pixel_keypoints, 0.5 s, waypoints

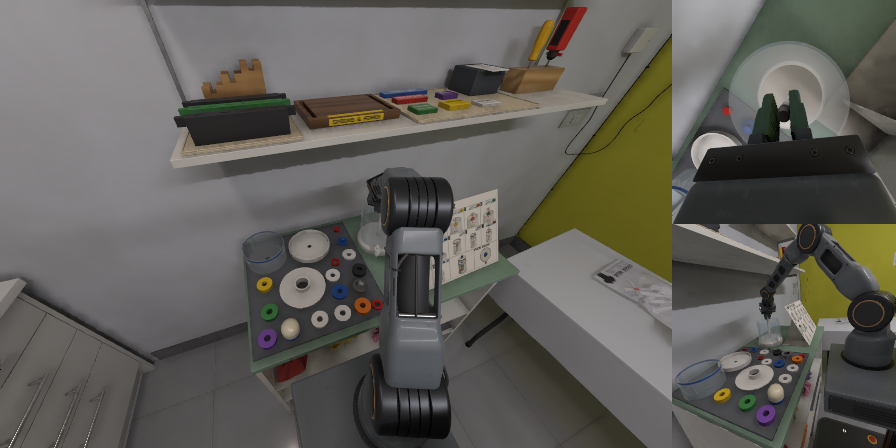R 182 -68 867, 23 26 94, 91 27 -30, 16. Base. Camera 744, 0 -73 -68

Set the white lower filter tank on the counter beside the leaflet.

R540453507542472500548475501 B500500501
